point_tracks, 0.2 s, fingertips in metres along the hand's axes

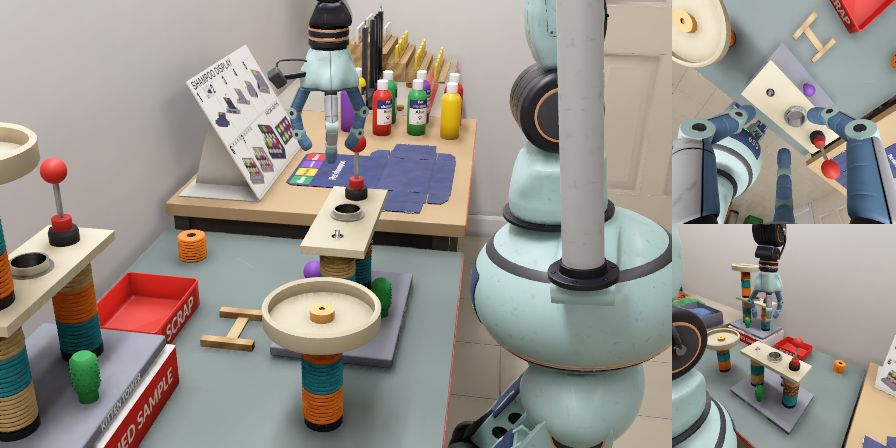R -10 -122 1187, 0 92 40, -7 -40 91, 65, tips 0 -45 147, 33 19 147, -33 19 147. Base. Camera 706, 0 -92 -40
0: (327.9, 65.6, 1.139)
1: (330.1, 152.1, 1.148)
2: (326.6, 135.4, 1.226)
3 thumb: (0.000, -0.045, 0.147)
4 index: (0.033, 0.019, 0.147)
5 middle: (-0.033, 0.019, 0.147)
base: (0.000, 0.000, 0.000)

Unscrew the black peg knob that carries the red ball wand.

0: (334.1, 56.8, 1.163)
1: (328.5, 137.9, 1.190)
2: (339.4, 129.1, 1.233)
3 thumb: (0.000, -0.025, 0.142)
4 index: (0.007, 0.004, 0.137)
5 middle: (-0.008, 0.004, 0.137)
